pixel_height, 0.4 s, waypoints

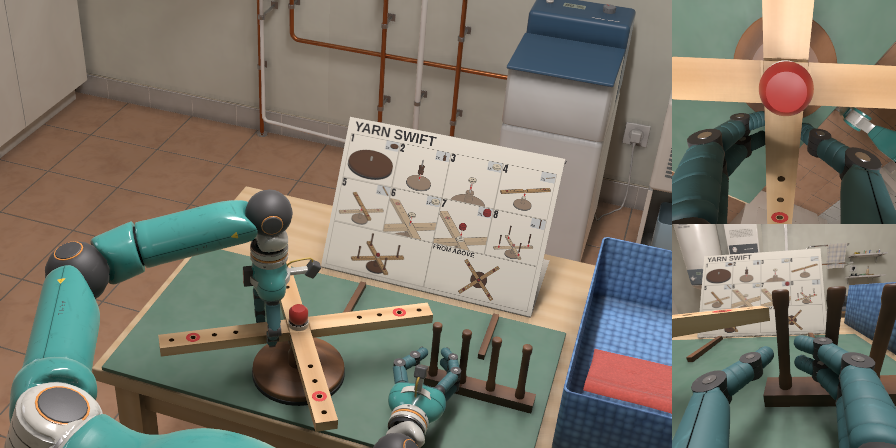R 187 1150 1277, 31 0 95, 95 0 -31, 21, tips 0 -19 146, 12 18 146, -12 18 146. L -86 1111 1295, -1 100 0, 20 0 -98, 27, tips 0 22 145, 12 -23 146, -12 -23 147. Base. Camera 1225, 1 57 82, 100 -2 0

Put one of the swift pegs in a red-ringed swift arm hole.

R433354075500500500498t500503500i500498500m500498500 L269329114500500500485t500468483i500528488m500528488
